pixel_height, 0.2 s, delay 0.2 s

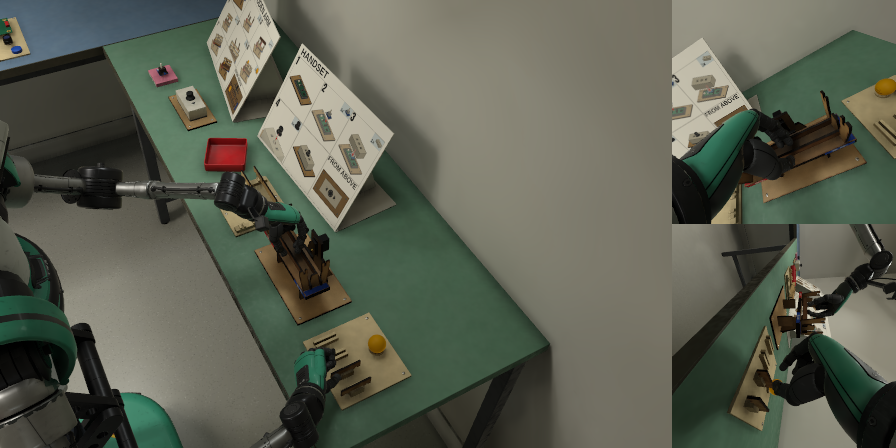R 34 1202 660, 60 66 45, -47 -16 87, 7, tips 15 31 124, 15 63 125, 7 43 74, -10 40 66, -21 39 60. L -63 1146 932, 10 98 -17, -85 0 -52, 17, tips 14 -32 125, 24 -61 126, 6 -67 126, -10 -40 65, -22 -39 58. Base. Camera 1266, 3 75 66, 100 -4 0

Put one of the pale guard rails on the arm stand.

R331369064500500500501t500500500i500500500m500500500r500500500l500500500 L283223175499501500497t500500499i500500500m500505500r500500501l500500502 B500500500
